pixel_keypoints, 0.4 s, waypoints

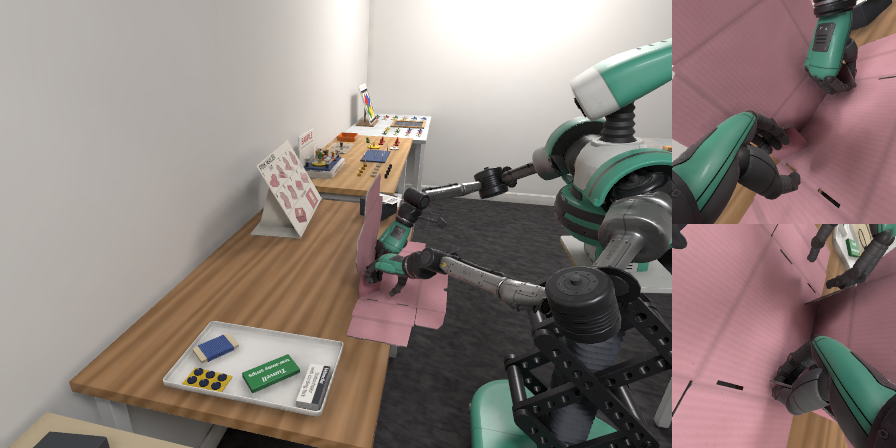R 173 122 1328, -15 70 70, -52 55 -65, 0, tips 15 34 124, 21 45 121, 5 45 122, -12 46 120, -27 48 109. L 135 165 1133, -22 76 62, 60 60 -52, 42, tips 15 -18 124, 21 -75 125, 4 -76 125, -13 -76 121, -28 -78 109. Base. Camera 1437, 1 -92 -40

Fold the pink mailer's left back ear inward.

R561526510554560510552565510t504533485i499493497m499497499r500500500l501499500 L576527463566585473553558473t500500500i500499500m500500500r501500500l500500500 B500500500
